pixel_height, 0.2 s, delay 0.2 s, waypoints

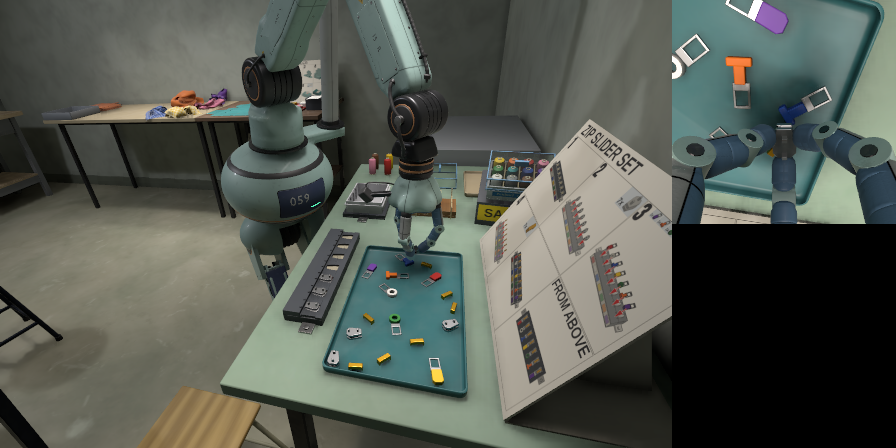R 123 382 588, 0 100 -1, 54 1 84, 15, tips 0 -15 147, 13 8 147, -14 8 146. Base. Camera 433, -4 48 88, 100 8 0

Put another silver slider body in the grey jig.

R360249053501508500486t500504499i496497498m503498499 B500500500
